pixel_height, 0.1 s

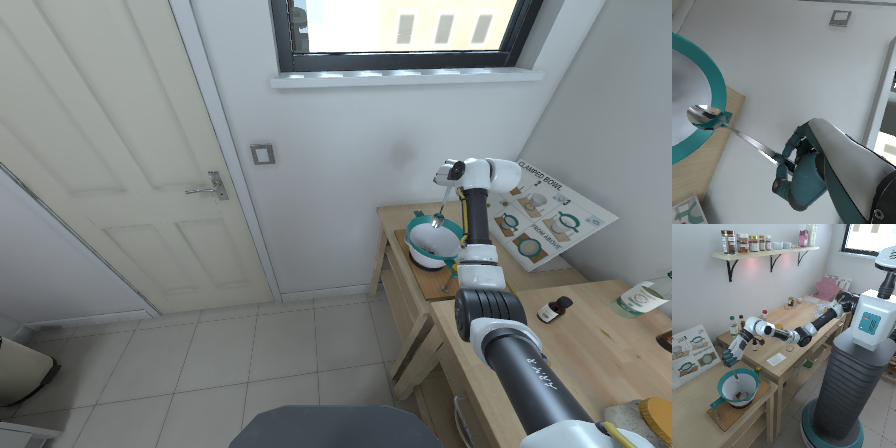R 378 386 642, 51 52 68, -83 11 54, 4, tips 17 32 107, 18 58 108, 7 44 65, -10 42 57, -22 41 52. Base. Head 0 41. Camera 719, 0 66 75, 100 0 0

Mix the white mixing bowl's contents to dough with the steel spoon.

R450182330500499498496t500503498i501495498m500500500r500499500l500500500 B500500500
